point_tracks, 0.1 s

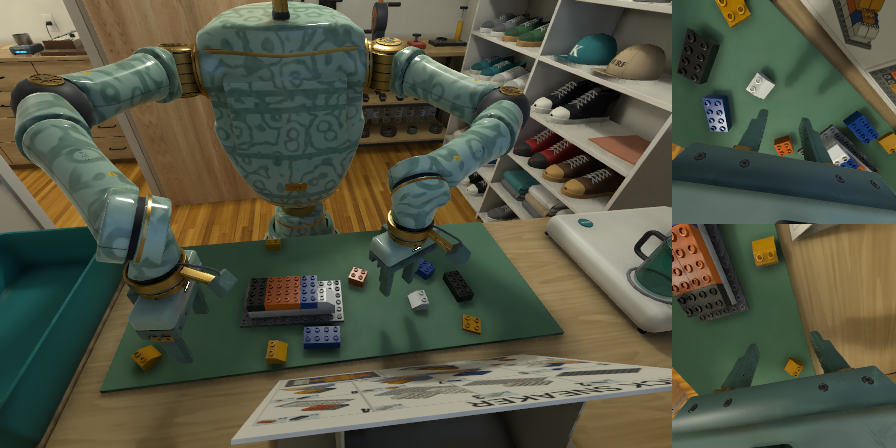R -219 163 472, 0 76 65, 4 65 -76, 71. L 111 106 567, -1 76 65, -83 35 -43, 44. Base. Camera 1366, 0 -76 -65
0: (163.3, 279.1, 0.394)
1: (200.3, 304.1, 0.507)
2: (181.8, 358.9, 0.438)
10: (406.4, 232.5, 0.490)
11: (382.2, 288.7, 0.554)
12: (408.6, 273.7, 0.581)
base: (0.000, 0.000, 0.000)

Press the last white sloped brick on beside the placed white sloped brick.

0: (163.4, 279.1, 0.394)
1: (200.3, 304.1, 0.507)
2: (181.9, 358.9, 0.438)
10: (418.1, 235.4, 0.494)
11: (391.4, 288.8, 0.562)
12: (420.7, 277.8, 0.582)
